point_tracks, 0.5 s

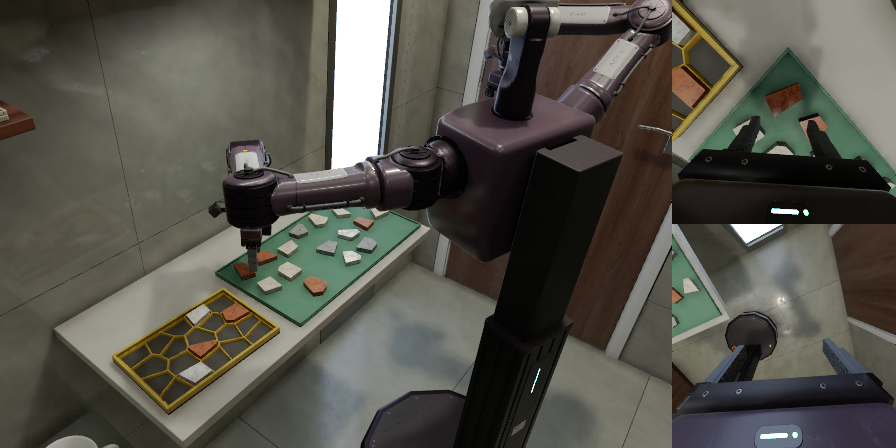R 468 -316 1549, -3 83 56, 82 -29 48, 110. L -205 84 1375, -4 83 56, -3 -56 83, 67. Base. Camera 908, 3 -83 -56
0: (508.8, 70.1, 1.482)
1: (484.0, 116.3, 1.518)
2: (515.1, 107.3, 1.581)
10: (251.3, 216.5, 1.307)
11: (255.1, 246.0, 1.411)
12: (252.0, 267.1, 1.339)
base: (0.000, 0.000, 0.000)

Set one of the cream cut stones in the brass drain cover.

0: (509.0, 70.1, 1.482)
1: (484.0, 116.3, 1.518)
2: (515.1, 107.4, 1.581)
10: (288.4, 191.0, 1.412)
11: (279.7, 222.1, 1.506)
12: (298.4, 236.7, 1.451)
